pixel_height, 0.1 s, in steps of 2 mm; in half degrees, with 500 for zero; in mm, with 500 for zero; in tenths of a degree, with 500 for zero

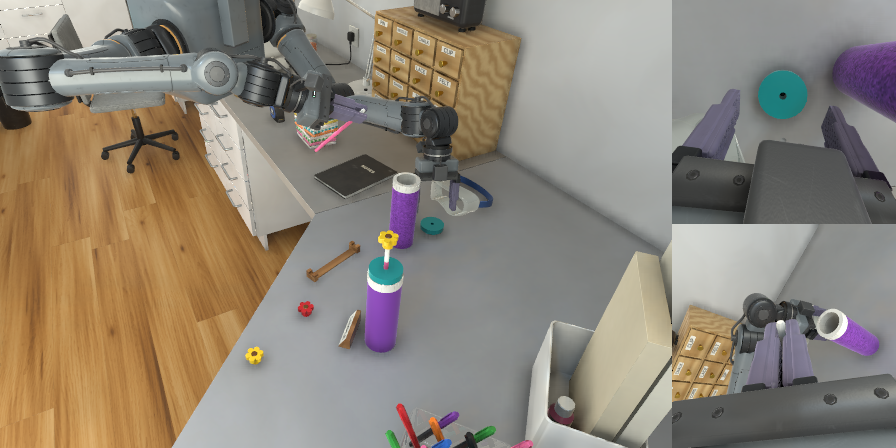R 43 382 863, 90 38 22, -8 63 -77, 7. L 242 666 947, 2 97 -26, -100 0 -6, 84. Base. Camera 1567, 0 61 80, 100 1 0

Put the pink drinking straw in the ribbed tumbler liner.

R379091613471490467499 L433205450 B500500500
